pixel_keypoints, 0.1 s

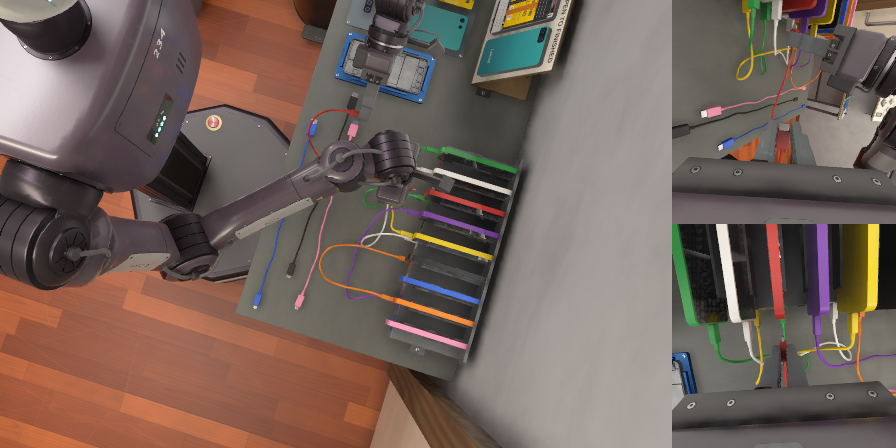R 129 -72 1241, 20 17 96, -30 95 -10, 7. L 54 -204 1200, -24 84 49, -17 46 -87, 16. Base. Camera 1334, 0 -10 -99

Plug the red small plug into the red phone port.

R563420504571436503568451503 L547238500528336506529330494 B500500500
